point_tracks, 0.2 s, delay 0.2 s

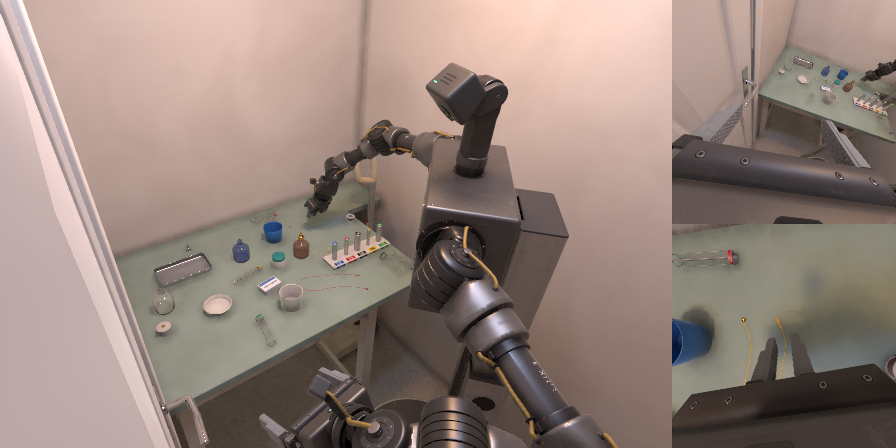R -106 -41 1788, -35 53 77, 71 -38 59, 20. L -61 278 656, -60 2 80, 73 -39 56, 110. Base. Camera 1037, 3 -83 -56
0: (319.5, 197.8, 1.695)
1: (307.2, 215.4, 1.776)
2: (314.0, 212.0, 1.799)
10: (343.6, 424.9, 0.560)
11: (327.1, 372.6, 0.692)
12: (263.5, 424.2, 0.619)
base: (0.000, 0.000, 0.000)

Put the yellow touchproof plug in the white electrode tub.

0: (316.6, 199.1, 1.706)
1: (304.7, 216.6, 1.788)
2: (311.5, 213.2, 1.811)
10: (343.5, 424.9, 0.560)
11: (326.9, 372.6, 0.692)
12: (263.4, 424.3, 0.619)
